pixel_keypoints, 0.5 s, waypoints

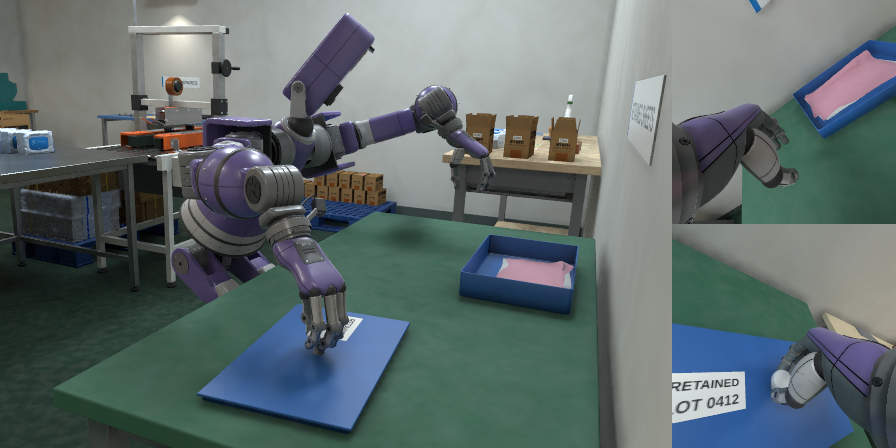R -23 156 802, -3 97 24, 60 21 -77, 26, tips 16 25 124, 22 66 126, 4 66 126, -12 60 122. L 332 -96 1408, -3 97 24, -91 -13 39, 40, tips 15 -19 124, 21 -75 125, 4 -74 125, -12 -75 122. Base. Camera 386, 3 -97 -24

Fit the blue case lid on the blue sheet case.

R490493491481611484494621498t502523493i499486496m500493498r500500500 L635369500620439499641443501t500500500m500500500 B500500500
